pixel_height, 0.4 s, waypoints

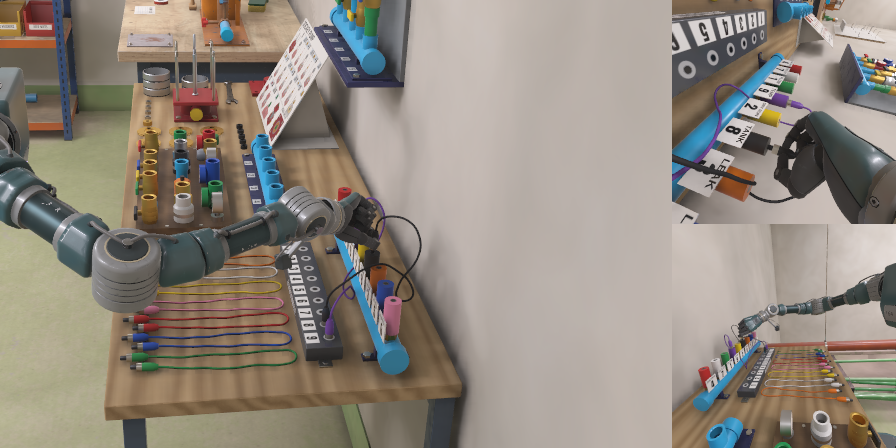R 118 755 1470, 85 50 15, -17 -1 99, 1, tips 18 36 107, 18 58 109, 7 45 63, -10 43 56, -22 42 51. Base. Camera 915, 2 44 90, 100 -5 0

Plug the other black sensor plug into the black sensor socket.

R376243154499500501499t504527478i506472477m500500500r500500500l500500500
